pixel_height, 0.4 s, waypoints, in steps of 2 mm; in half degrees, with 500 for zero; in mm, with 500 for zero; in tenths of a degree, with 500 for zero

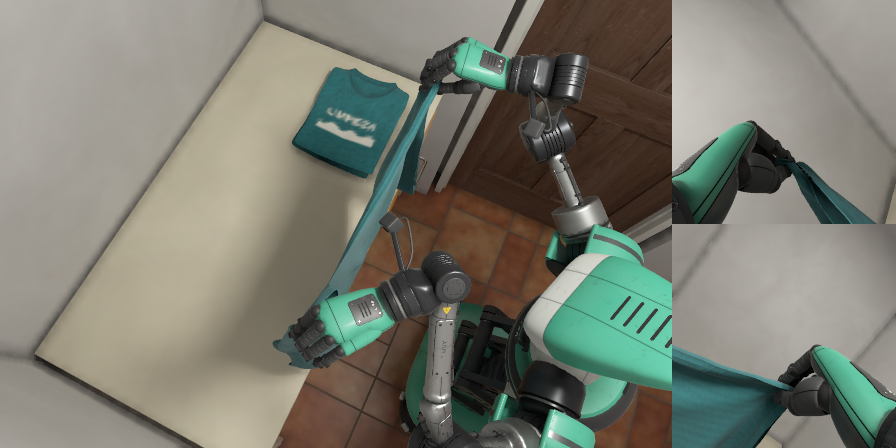R 177 717 533, -59 79 19, -75 -62 25, 0, tips 14 41 125, 21 53 126, 6 52 126, -12 47 121, -28 49 110. L -36 720 99, -59 76 -26, 70 65 30, 0, tips 17 -47 122, 23 -55 127, 3 -46 125, -13 -47 122, -28 -49 109. Base. Camera 2187, 2 93 35, 100 -2 0

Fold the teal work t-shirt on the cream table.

R428086735t506540478i498477489m499488494r500500500l500501500 L302335734t503470482i495529486m502509495r500499500l500500500 B500500500
